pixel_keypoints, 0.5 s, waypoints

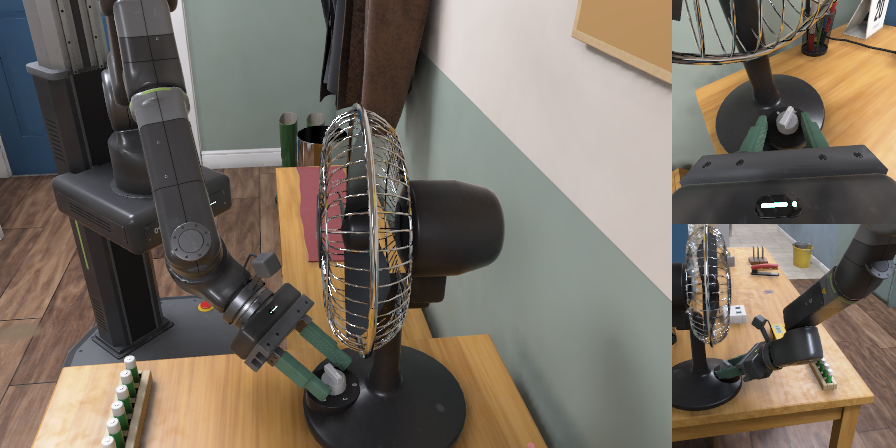R -7 190 739, 77 63 -9, -45 45 -77, 48. Camera 585, 0 -87 -50

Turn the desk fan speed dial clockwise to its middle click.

R371558504463613524418687483
